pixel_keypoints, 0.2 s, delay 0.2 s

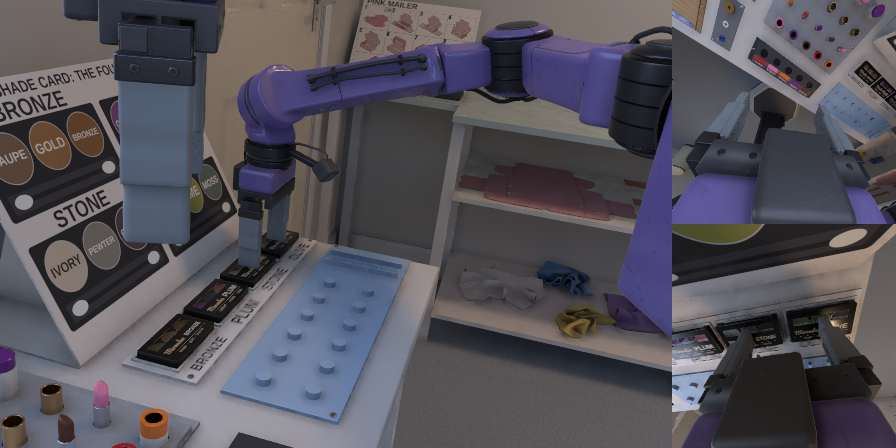R -104 29 941, -10 92 37, 27 -33 90, 94. L -87 -23 345, -10 92 37, -13 -38 92, 94. Base. Camera 409, 10 -92 -37

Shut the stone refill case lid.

R451350456428499453458459462 L336102501 B500500500
